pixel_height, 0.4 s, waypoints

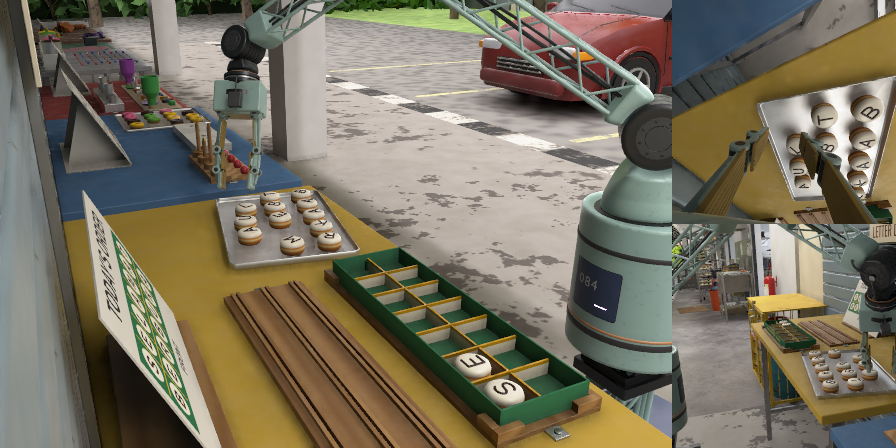R -251 461 1502, -5 91 -42, 99 0 -11, 61. Camera 532, 0 36 93, 100 1 0

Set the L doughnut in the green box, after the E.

R236175082500485500500
